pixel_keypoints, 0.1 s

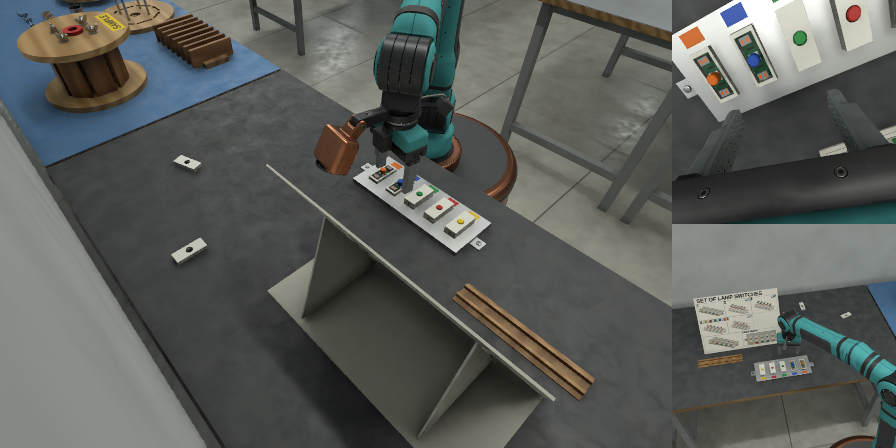R 113 -98 836, 2 67 74, 51 63 -59, 78. Base. Camera 636, -1 -67 -74

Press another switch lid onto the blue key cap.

R526348493515403497533450490 B500500500
